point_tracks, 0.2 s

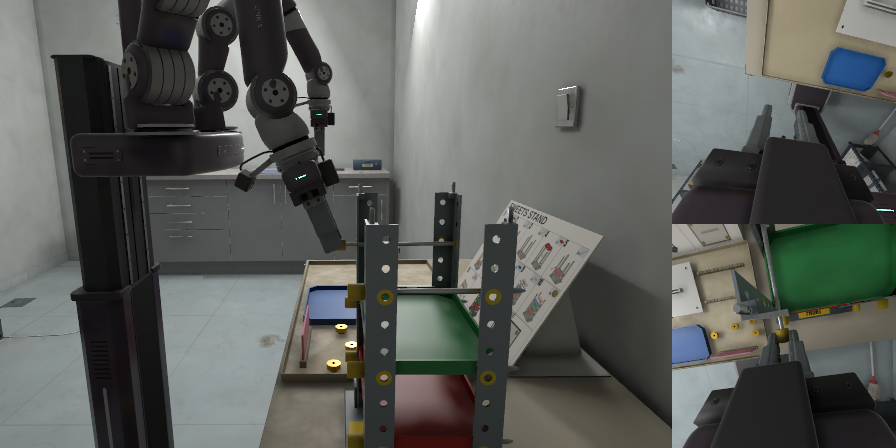R -6 25 670, 38 91 18, 0 19 -98, 16. L -49 -219 1356, 1 98 20, 0 20 -98, 34. Base. Camera 444, -1 -98 -20
0: (299.0, 165.2, 0.649)
1: (331.0, 237.2, 0.688)
2: (330.7, 242.7, 0.652)
10: (318.3, 109.8, 1.332)
11: (318.5, 151.0, 1.330)
12: (319.1, 150.3, 1.383)
base: (0.000, 0.000, 0.000)

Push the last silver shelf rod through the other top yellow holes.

0: (301.5, 165.4, 0.649)
1: (333.4, 238.5, 0.680)
2: (333.4, 241.6, 0.660)
10: (318.4, 109.8, 1.332)
11: (318.6, 151.1, 1.330)
12: (319.2, 150.3, 1.383)
